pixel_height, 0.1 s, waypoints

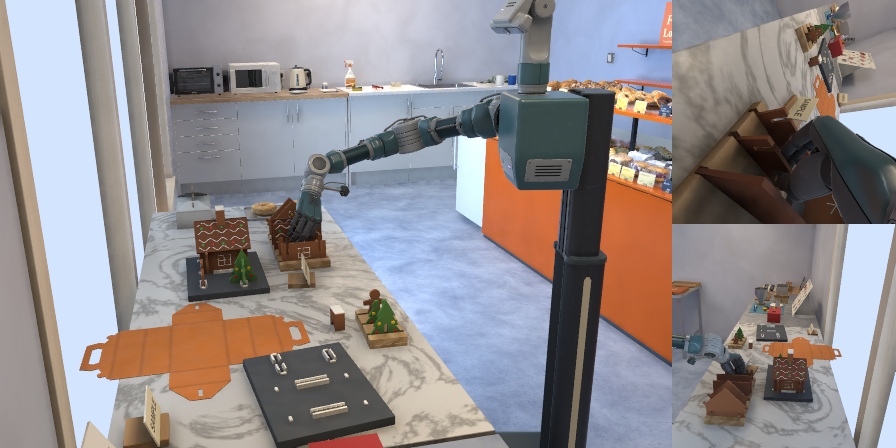R -109 573 1718, -44 89 -9, 26 3 -96, 3, tips 15 36 124, 21 54 125, 4 53 125, -13 51 123, -28 52 110. Base. Camera 630, -1 29 96, 100 2 0

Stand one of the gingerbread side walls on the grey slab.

R300237067500499499497t501515495i499493497m500497499r501496498l500499500
